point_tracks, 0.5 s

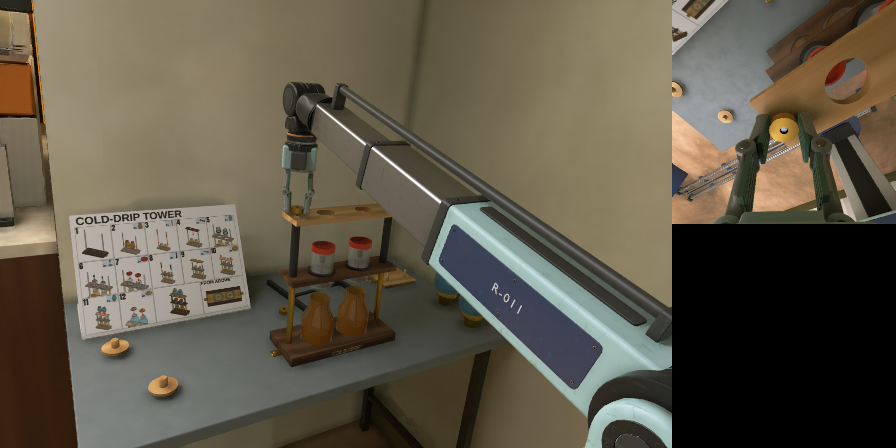R -85 -40 1060, -9 95 31, 100 9 0, 29. Camera 1433, 9 -95 -32
0: (299.9, 150.9, 1.022)
1: (285.4, 203.9, 1.060)
2: (307.5, 205.9, 1.060)

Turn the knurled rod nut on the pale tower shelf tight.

0: (299.5, 150.9, 1.022)
1: (294.7, 203.7, 1.068)
2: (297.4, 206.3, 1.051)
